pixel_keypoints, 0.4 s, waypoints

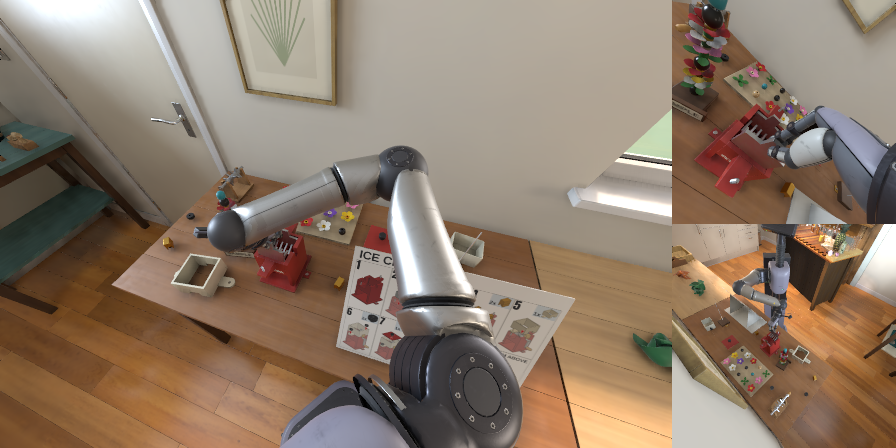R -169 47 587, -9 62 78, 35 -72 60, 1, tips 13 31 104, 20 43 106, 6 45 105, -8 36 47. Base. Head -35 50. Camera 685, 0 -64 -77

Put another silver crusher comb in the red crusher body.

R421483521431532520433527512t503518493i498493497m499493497r500500500 B500500500
